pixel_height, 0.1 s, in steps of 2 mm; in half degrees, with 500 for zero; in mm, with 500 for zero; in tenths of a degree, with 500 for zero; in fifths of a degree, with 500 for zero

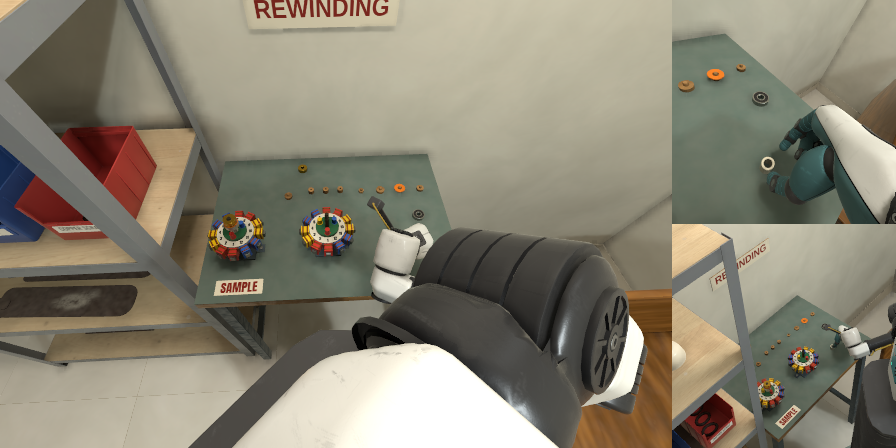R 165 669 399, -17 94 29, 88 1 48, 18, tips 15 24 124, 15 70 125, 6 44 74, -10 40 66, -22 39 59. Base. Head -45 55. Camera 1528, 0 82 57, 100 0 0

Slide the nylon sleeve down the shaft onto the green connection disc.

R399243425500500500501t500500500i500500500m500500500r500500500l500500499 B500500500
